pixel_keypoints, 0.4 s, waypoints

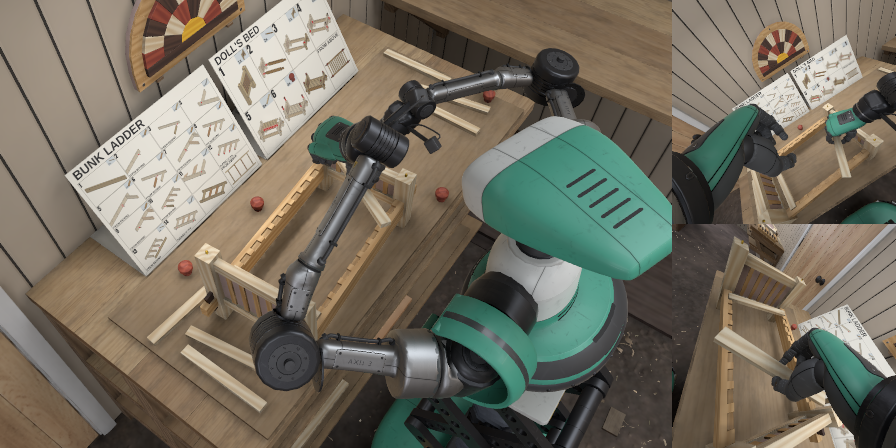R 54 -81 1403, -11 64 76, -89 28 -36, 10, tips 16 28 124, 16 62 125, 7 45 63, -10 42 56, -22 41 51. L 17 -114 1128, 10 38 92, 72 61 -33, 13, tips 15 -27 125, 15 -67 125, 7 -44 74, -10 -40 66, -21 -39 60. Base. Camera 1320, 0 -58 -82

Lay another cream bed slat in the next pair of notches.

R480453469478510468471518467t501511497i502488497m500500500r500500500l501499500 L502345500516408500502391500t500500500i500500500m500500500r500500500l500500500 B500500500
